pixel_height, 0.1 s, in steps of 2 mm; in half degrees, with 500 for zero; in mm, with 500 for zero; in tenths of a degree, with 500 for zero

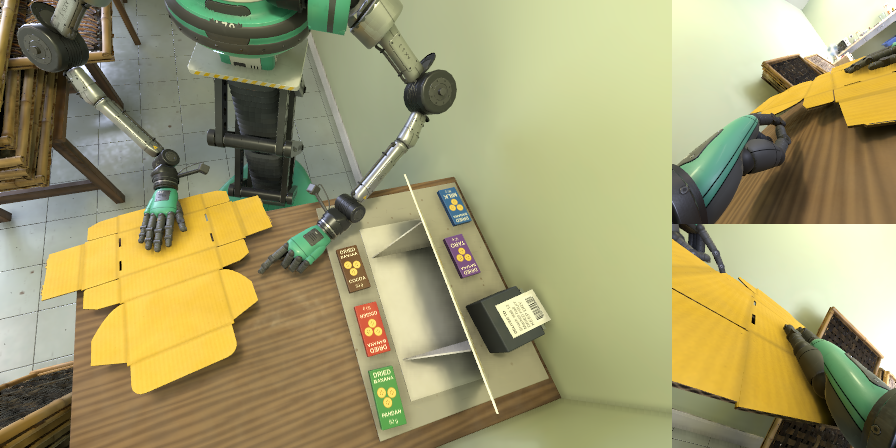R -334 823 304, 15 68 -72, 10 -73 -68, 29, tips 55 104 74, 27 143 97, 4 154 102, -18 145 97, -40 122 87. L -42 756 220, -45 79 -42, 57 62 54, 0, tips 33 -78 94, 29 -109 122, 5 -40 64, -10 -37 59, -22 -37 54. Base. Camera 1606, 11 91 41, 99 -12 0

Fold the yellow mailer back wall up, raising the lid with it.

R177241391485500496500t500500500i500500500m500499501r500499500l500501498 L275268424499503501500t500500500i500501500m500501500r500500500l500500500 B500500500
